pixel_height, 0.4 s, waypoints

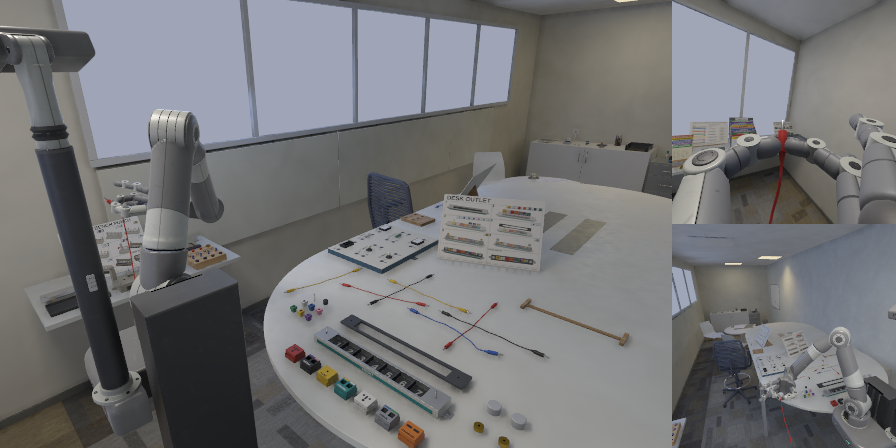R -695 358 1194, -96 -16 -24, -22 -9 97, 4, tips 0 -16 158, 30 94 176, 0 11 161, -30 94 176. Base. Camera 798, -1 35 94, 100 2 0

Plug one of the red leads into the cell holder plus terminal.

R112202440500500500496t500508495i500501500m500489493r500500500 B503500499
